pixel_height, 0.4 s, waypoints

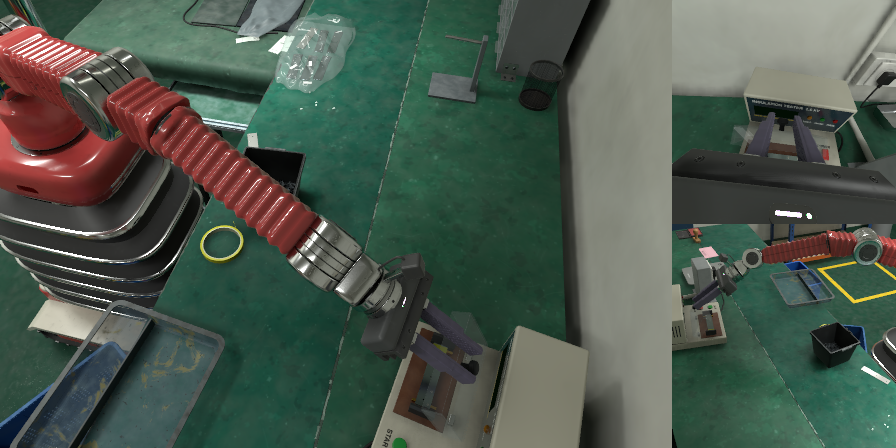R 188 677 247, 75 58 -31, -39 0 -92, 34. Camera 827, 0 81 59, 100 0 0

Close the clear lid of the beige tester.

R473366142501501500500
